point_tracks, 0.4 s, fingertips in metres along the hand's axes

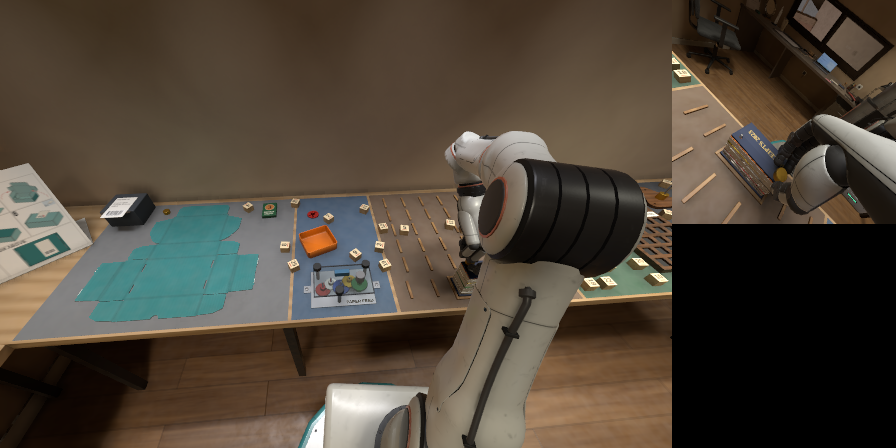R 381 98 699, 0 71 70, 31 67 -68, 24, tips 19 44 177, 34 90 179, 9 87 178, -15 61 80, -31 59 73. Base. Camera 1433, 0 -72 -69
0: (489.5, 227.9, 0.615)
1: (465.8, 252.0, 0.714)
2: (476.4, 263.9, 0.684)
3 thumb: (0.019, 0.044, 0.177)
4 index: (0.034, 0.090, 0.179)
5 middle: (0.009, 0.087, 0.178)
6 ring: (-0.015, 0.061, 0.080)
7 little: (-0.031, 0.059, 0.073)
base: (0.000, 0.000, 0.000)

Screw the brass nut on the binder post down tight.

0: (490.0, 228.3, 0.613)
1: (462.7, 256.1, 0.703)
2: (480.4, 260.6, 0.691)
3 thumb: (0.021, 0.043, 0.177)
4 index: (0.034, 0.090, 0.178)
5 middle: (0.009, 0.089, 0.178)
6 ring: (-0.013, 0.057, 0.086)
7 little: (-0.031, 0.057, 0.079)
